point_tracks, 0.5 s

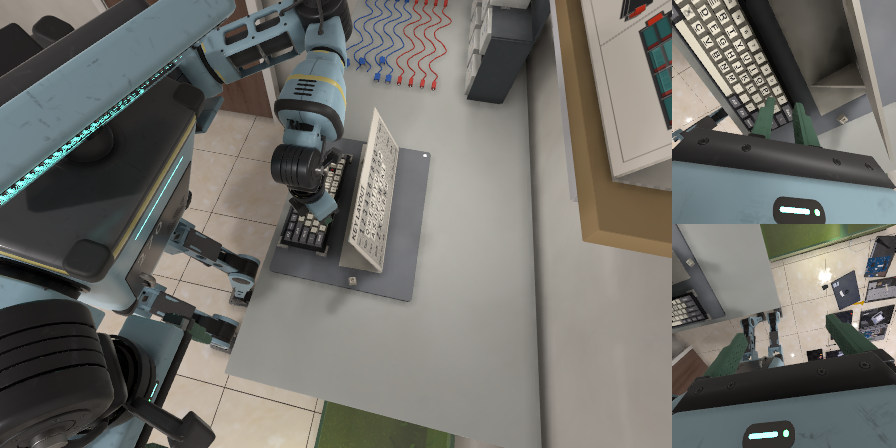R -181 192 393, 2 47 88, -24 86 -46, 110. L -31 -22 775, 17 37 91, 61 69 -39, 26. Base. Camera 770, -1 -47 -88
0: (117.9, 382.9, 0.288)
1: (201.3, 332.7, 0.423)
2: (150.7, 455.1, 0.364)
10: (308.5, 188.9, 0.665)
11: (327.3, 220.1, 0.766)
12: (315.4, 206.3, 0.784)
base: (0.000, 0.000, 0.000)

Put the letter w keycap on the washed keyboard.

0: (117.7, 383.2, 0.288)
1: (201.2, 332.7, 0.423)
2: (150.7, 455.0, 0.364)
10: (306.5, 246.1, 0.635)
11: (338.2, 271.8, 0.723)
12: (333.5, 252.4, 0.745)
